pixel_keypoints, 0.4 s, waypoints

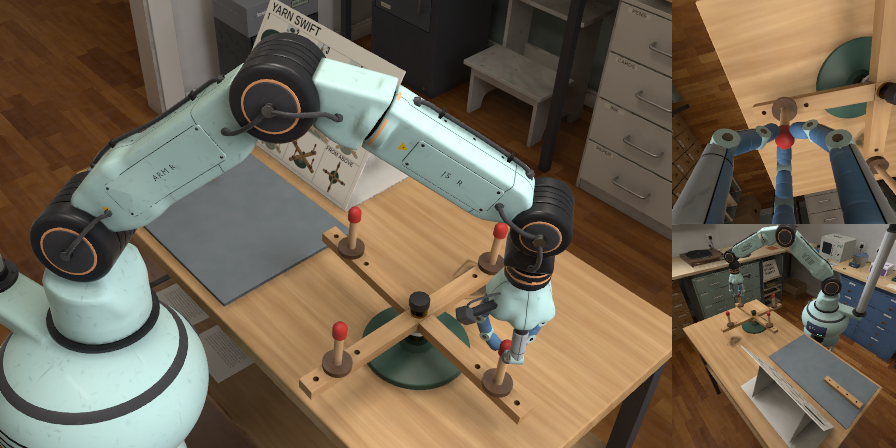R 243 175 1140, -2 73 68, 6 -68 73, 15, tips 0 -14 144, 14 8 145, -14 8 145. Base. Camera 1039, -1 -76 -65

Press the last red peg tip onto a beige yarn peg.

R684598501669692506668675497t500506496i490495494m510495495 B500500500
